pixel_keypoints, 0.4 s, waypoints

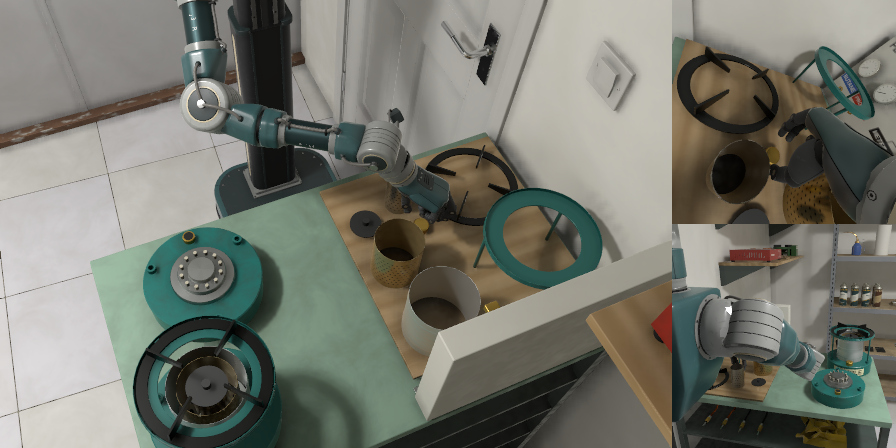R 176 -27 1391, -3 54 84, 99 16 -6, 46, tips 15 16 124, 24 77 126, 6 77 125, -10 40 66, -21 39 59. Base. Camera 1212, 3 -55 -84

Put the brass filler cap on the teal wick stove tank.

R592443519567491518601498517t500500500i500500500m500500500r500500500l499500500 B500500500
